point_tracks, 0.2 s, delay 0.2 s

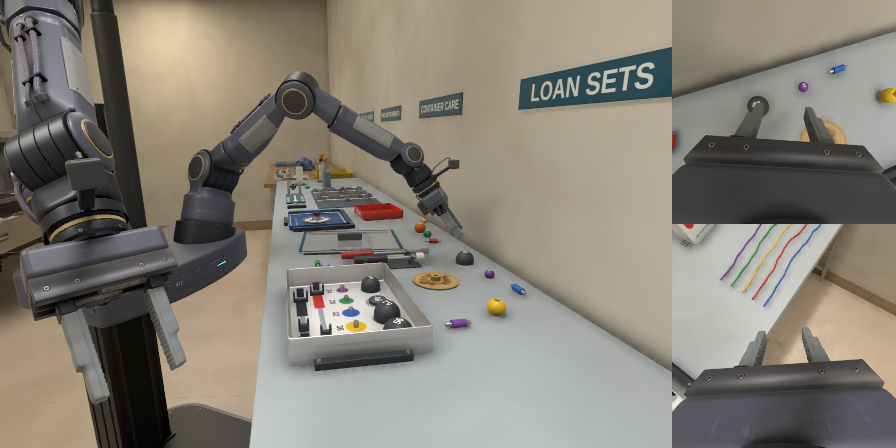R -168 124 332, 46 86 -24, -71 19 -68, 51. L 312 14 1004, 59 81 3, -27 24 -93, 59. Base. Camera 366, -3 -97 -24
0: (93.9, 245.5, 0.361)
1: (178.1, 351.1, 0.356)
2: (90.0, 387.9, 0.308)
10: (429.1, 190.7, 1.000)
11: (456.5, 232.5, 0.967)
12: (455.9, 224.9, 1.041)
base: (0.000, 0.000, 0.000)

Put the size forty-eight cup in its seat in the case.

0: (94.5, 245.4, 0.362)
1: (178.6, 351.0, 0.356)
2: (90.6, 387.6, 0.308)
10: (437.7, 201.5, 1.050)
11: (465.0, 241.0, 1.020)
12: (462.4, 233.1, 1.095)
